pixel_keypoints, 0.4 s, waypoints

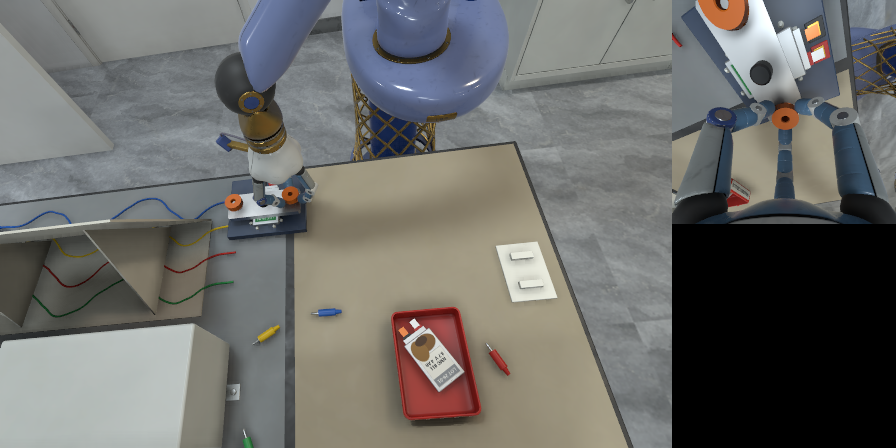R -85 -54 693, 11 48 87, 77 -60 23, 28, tips 0 -21 146, 20 11 147, -19 13 146. Base. Camera 620, -12 -48 -87

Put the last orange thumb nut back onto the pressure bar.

R436392500443473493462438506t500494500i505503499m494502500
